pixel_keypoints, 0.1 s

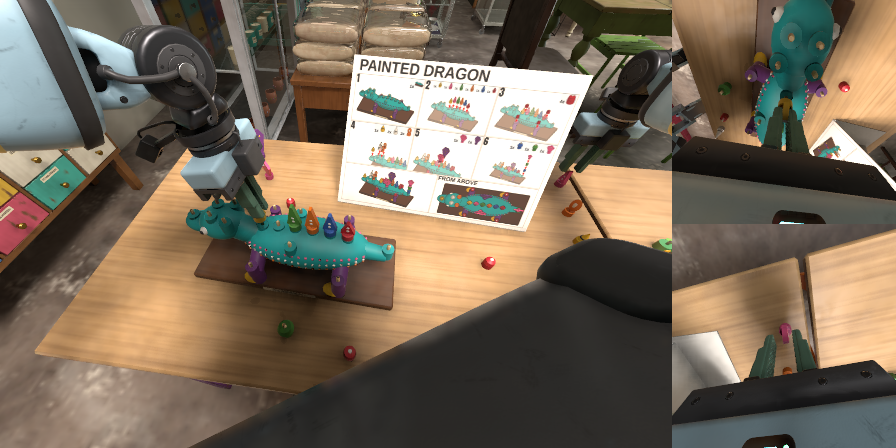R 566 -138 626, 1 61 79, 99 9 -9, 24. L -125 -27 420, 21 62 76, 17 -78 60, 7. Base. Camera 472, 0 -60 -80

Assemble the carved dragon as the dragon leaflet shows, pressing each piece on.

R766359534718423529737425529 L382383516424469508420483518 B500500500
